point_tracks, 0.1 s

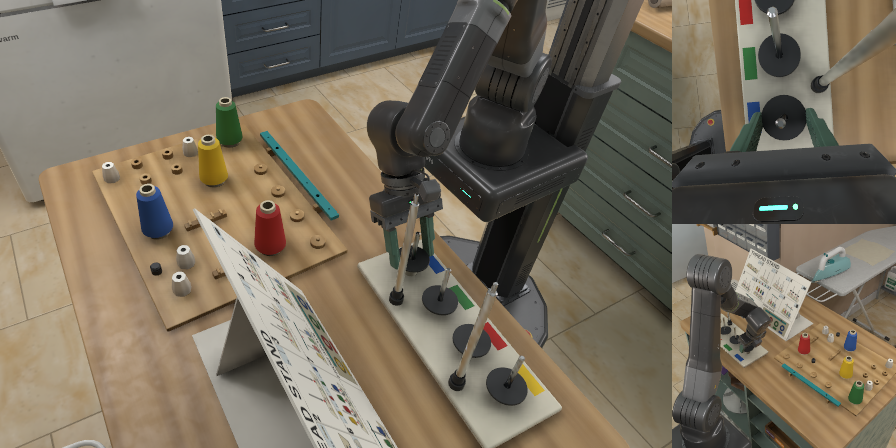R 129 52 947, 16 90 41, -88 31 -35, 56. Base. Camera 764, 4 -70 -72
0: (403.3, 188.2, 0.898)
1: (429.2, 246.2, 0.960)
2: (391.8, 260.9, 0.933)
base: (0.000, 0.000, 0.000)

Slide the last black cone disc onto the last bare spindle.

0: (402.3, 193.3, 0.906)
1: (426.3, 251.2, 0.966)
2: (392.6, 264.5, 0.942)
